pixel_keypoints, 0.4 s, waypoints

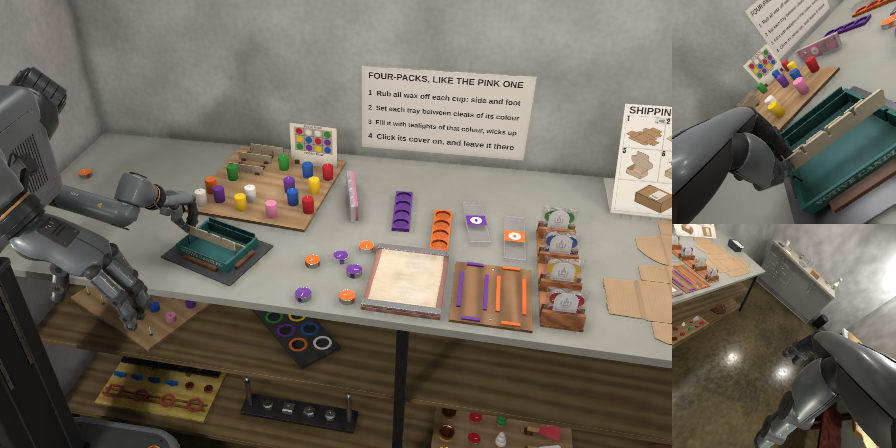R -309 98 850, 3 81 58, 98 9 -17, 96, tips 17 -13 122, 29 106 123, 6 107 125, -18 107 121. L -393 4 1734, 10 75 65, -54 59 -59, 0, tips 17 -39 123, 24 -54 124, 6 -53 124, -14 -42 56. Base. Camera 1883, -3 -81 -58

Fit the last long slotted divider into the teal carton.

R241498500 L341450501350505501355499501t502485494i499508497m500507496r500500500 B500500500
